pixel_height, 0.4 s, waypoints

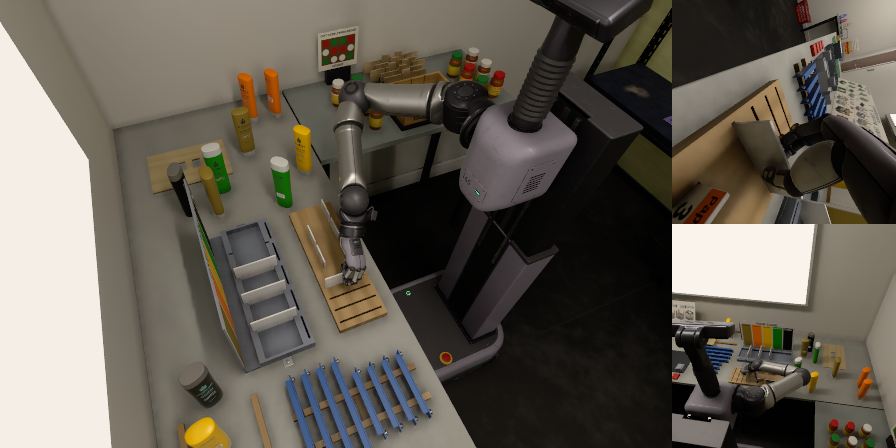R 39 924 531, -36 92 -14, 39 0 -92, 14, tips 12 26 104, 20 53 105, 5 52 105, -9 34 55. Base. Camera 955, 1 80 60, 100 -1 0

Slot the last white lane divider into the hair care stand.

R345275029500500500494t500503500i500497500m500496500r500500500 B500500500
